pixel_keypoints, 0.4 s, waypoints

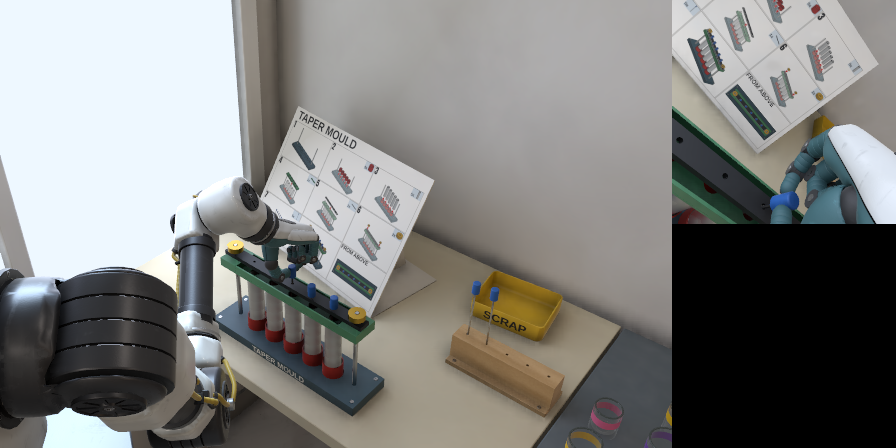R -72 88 1217, 15 86 49, 64 -46 62, 3, tips 18 34 106, 19 58 108, 6 46 63, -10 43 56, -22 42 50. Base. Camera 1729, 1 -83 -56

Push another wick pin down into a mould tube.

R445498508454590509461582507t501508497i501491495m500500500r500500500l500500500 B500500500
